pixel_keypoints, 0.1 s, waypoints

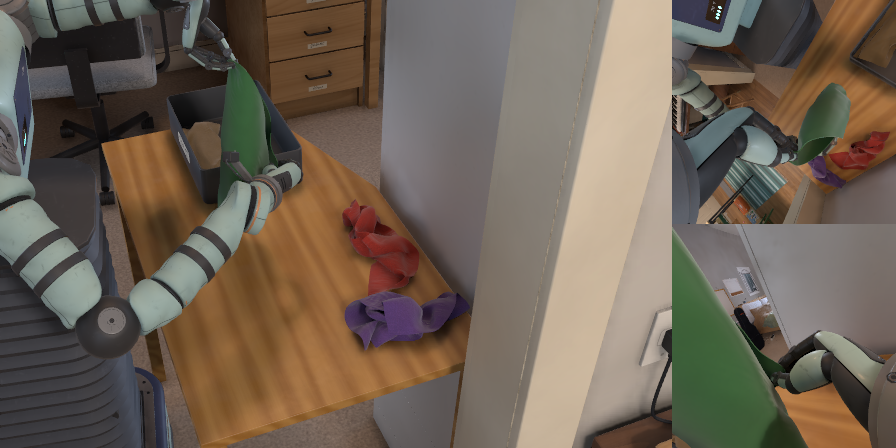R -112 -105 1536, -32 -25 91, 94 -24 26, 0, tips 13 34 104, 17 45 104, 4 42 105. L -179 -268 1405, 72 58 39, 65 -76 -6, 0, tips 11 -34 105, 18 -40 105, 6 -39 105. Base. Camera 1877, 0 -78 -63

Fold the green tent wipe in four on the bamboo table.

R462429499433416498446410499t502517492i500490496m500493496 L335187510396252497387269500t503477490i497514493m498507496
